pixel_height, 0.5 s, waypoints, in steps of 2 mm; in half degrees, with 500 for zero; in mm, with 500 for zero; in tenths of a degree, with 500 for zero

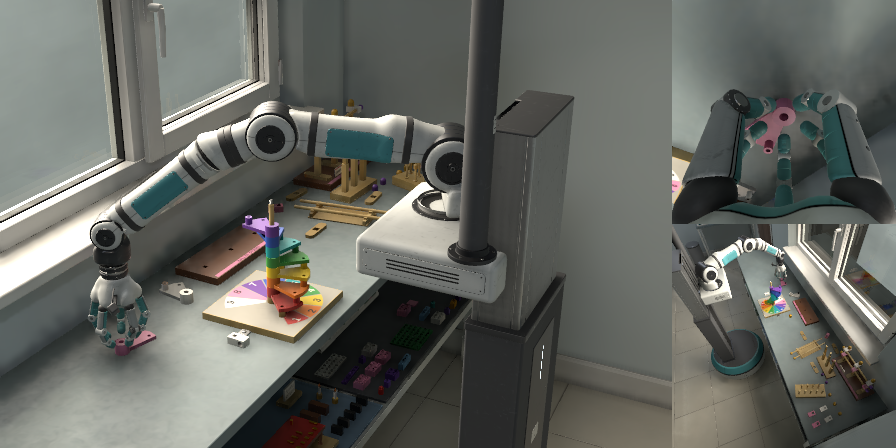R -466 1092 1827, 0 100 0, -71 0 71, 43, tips 0 -29 147, 29 -10 147, 18 24 147, -18 25 147, -29 -10 147. Base. Camera 1865, 0 41 91, 100 0 0

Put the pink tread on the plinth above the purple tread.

R121342377500499499468t500511499i488504498m492489498r508490498l512504498 B500499500
